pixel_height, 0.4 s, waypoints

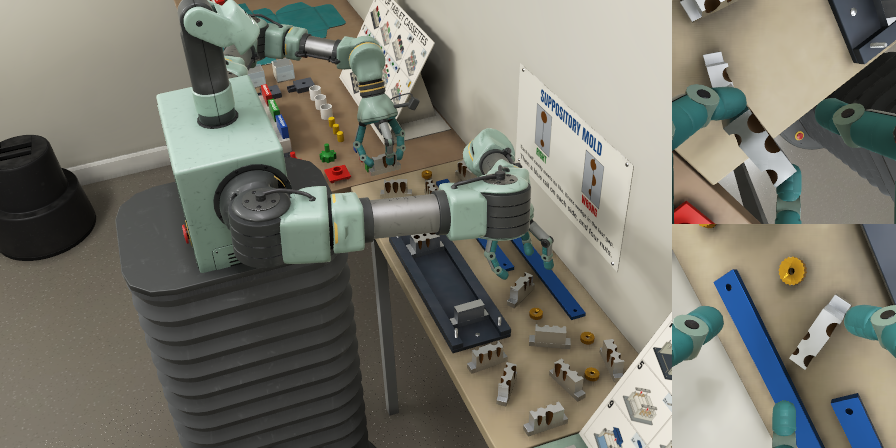R 272 1066 1214, 29 92 -28, -67 40 63, 85, tips 0 -50 147, 44 25 147, -44 26 147. L 15 1040 1583, 12 91 -41, 26 -42 -87, 53, tips 0 31 145, 34 -15 146, -33 -15 146. Base. Camera 1164, -6 61 79, 100 10 0

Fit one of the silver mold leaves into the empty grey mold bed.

R530263097499497498501i500500500m499501500 L385157124500500500485t500500500i488502498m511502498 B500500500
